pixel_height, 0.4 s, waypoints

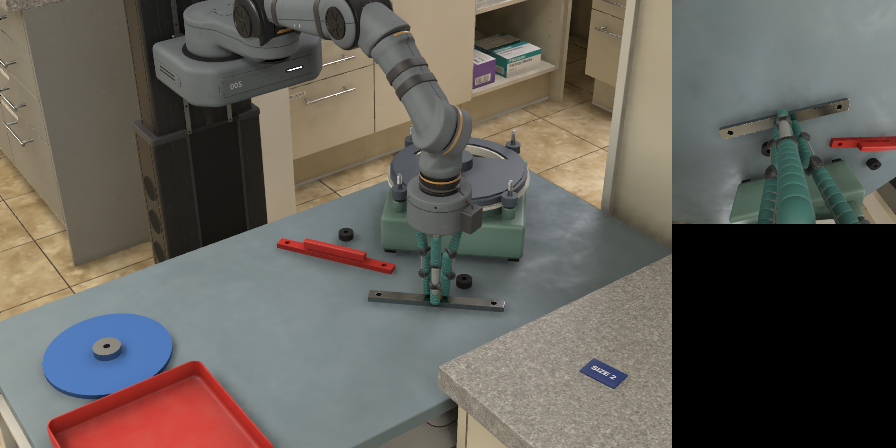R 133 967 1336, -1 100 1, -94 0 -34, 17. Base. Camera 993, -2 53 85, 100 3 0

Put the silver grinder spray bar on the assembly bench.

R435290025500500500514
